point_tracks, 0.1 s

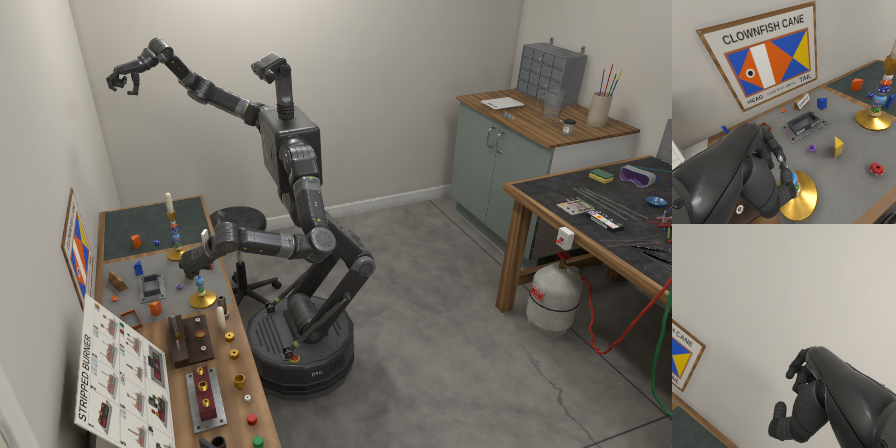R -786 -475 1918, -31 93 22, -79 -12 -60, 22, tips 16 21 106, 17 72 108, 6 43 74, -10 40 66, -22 39 60. L -442 148 1665, -10 59 80, 98 -6 17, 3, tips 19 -33 107, 18 -58 109, 6 -44 67, -10 -41 60, -21 -40 54. Base. Camera 1943, -1 -86 -51
0: (127.6, 60.6, 1.892)
1: (126.1, 94.7, 1.930)
2: (114.3, 91.6, 1.905)
3: (0.016, 0.021, 0.106)
4: (0.017, 0.072, 0.108)
5: (0.006, 0.043, 0.074)
6: (-0.010, 0.040, 0.066)
7: (-0.022, 0.039, 0.060)
10: (191.5, 248.9, 1.569)
11: (199.5, 269.3, 1.667)
12: (192.1, 269.9, 1.663)
13: (0.019, -0.033, 0.107)
14: (0.018, -0.058, 0.109)
15: (0.006, -0.044, 0.067)
16: (-0.010, -0.041, 0.060)
17: (-0.021, -0.040, 0.054)
base: (0.000, 0.000, 0.000)

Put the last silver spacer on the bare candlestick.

0: (127.5, 60.7, 1.892)
1: (126.1, 94.8, 1.930)
2: (114.2, 91.7, 1.905)
4: (0.016, 0.072, 0.108)
7: (-0.021, 0.039, 0.060)
10: (192.9, 255.3, 1.581)
11: (200.4, 275.2, 1.679)
12: (193.9, 275.7, 1.675)
13: (0.019, -0.035, 0.105)
14: (0.019, -0.055, 0.107)
15: (0.006, -0.044, 0.068)
17: (-0.021, -0.040, 0.055)
